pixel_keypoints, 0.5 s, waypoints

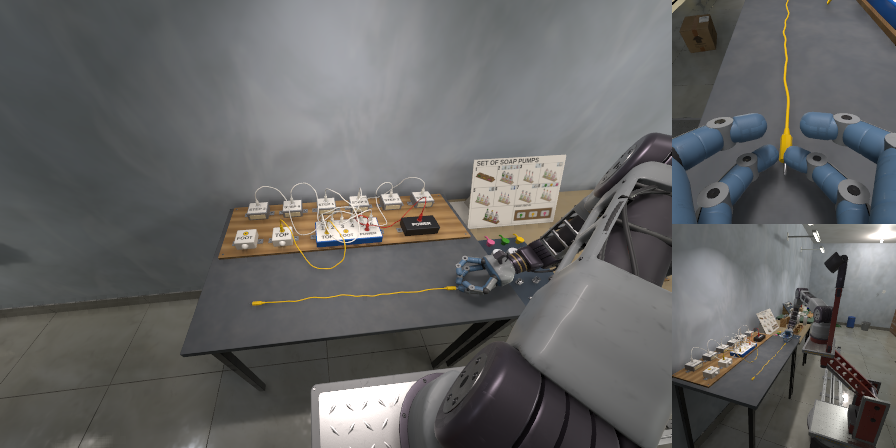R 402 187 726, -86 41 29, -10 -70 71, 22, tips 18 -19 131, 18 19 130, -18 7 144, -18 -13 147. Base. Head -6 45. Camera 692, 0 -71 -70

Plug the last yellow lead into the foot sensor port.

R659572514622599514616579523t500500500i500500500m500500500r500500500 B500500500 E500500
